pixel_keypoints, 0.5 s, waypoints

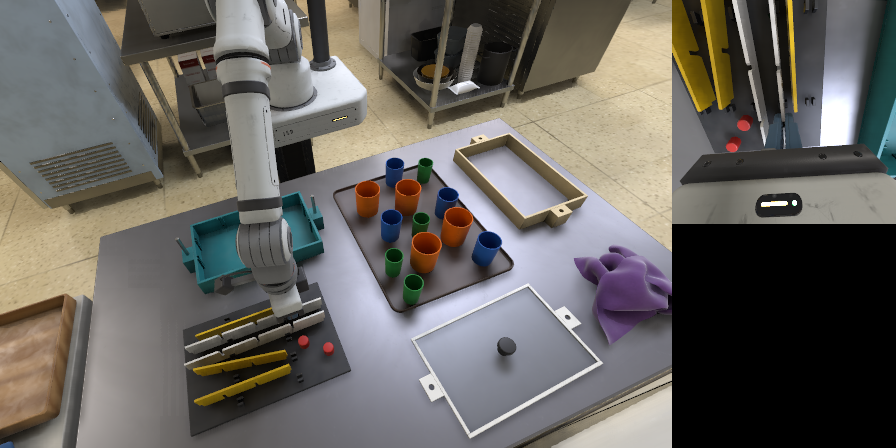R -89 171 670, 7 65 76, -34 -70 63, 3. Base. Camera 649, -7 -64 -76

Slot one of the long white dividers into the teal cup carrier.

R430523411446588426444577422 B500500500
